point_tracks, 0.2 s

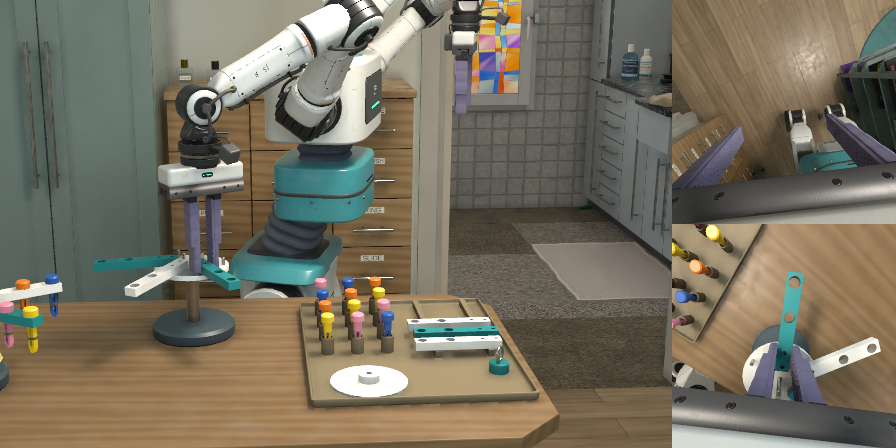R -215 64 1663, 0 97 26, -85 13 -51, 20. L 289 -272 2325, 0 97 25, -20 25 -95, 128. Base. Camera 620, 0 -97 -25
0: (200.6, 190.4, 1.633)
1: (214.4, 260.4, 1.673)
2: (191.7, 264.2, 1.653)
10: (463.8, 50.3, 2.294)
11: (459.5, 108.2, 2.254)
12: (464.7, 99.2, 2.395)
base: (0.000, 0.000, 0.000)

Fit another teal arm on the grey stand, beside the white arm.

0: (200.6, 191.8, 1.633)
1: (208.9, 262.7, 1.669)
2: (197.4, 264.6, 1.658)
